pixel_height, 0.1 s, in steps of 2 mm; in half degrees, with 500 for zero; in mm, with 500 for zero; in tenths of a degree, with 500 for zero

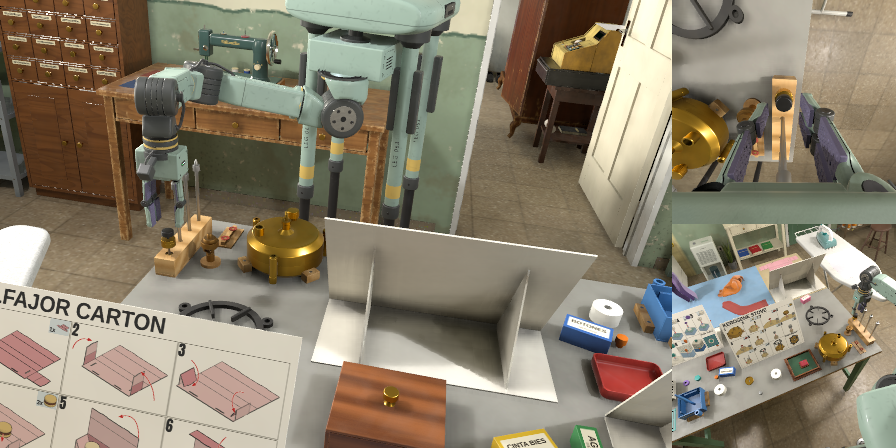R -304 554 1021, 0 100 0, -99 0 14, 40. Base. Camera 1485, 3 47 88, 100 -7 0

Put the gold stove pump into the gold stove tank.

R166223456500500500500
